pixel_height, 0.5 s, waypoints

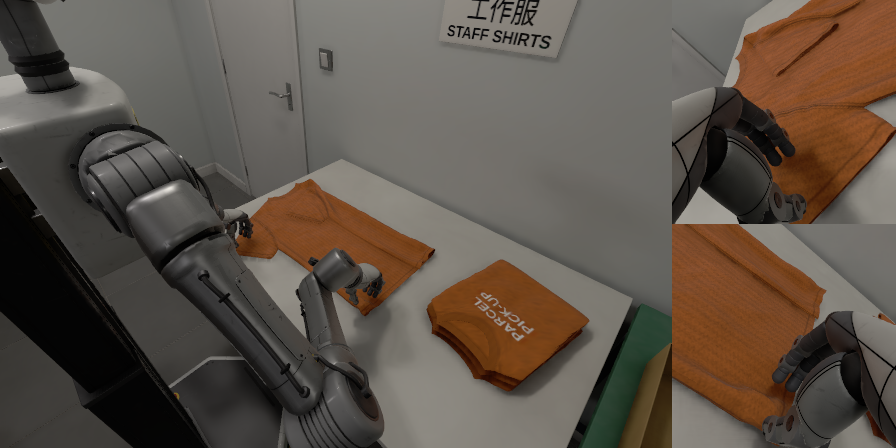R 59 738 593, 1 100 1, 71 -1 70, 33, tips 14 26 134, 25 75 136, 7 75 136, -12 76 131. L -337 738 839, 1 100 1, -44 1 -90, 38, tips 14 -24 134, 25 -78 135, 7 -78 135, -11 -78 131. Base. Camera 792, -1 63 78, 100 2 0

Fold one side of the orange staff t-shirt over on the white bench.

R363300019501501500499t500500501m500500500 L243245018500500500499t500501500i500500500m500500500r500500500 B500500500
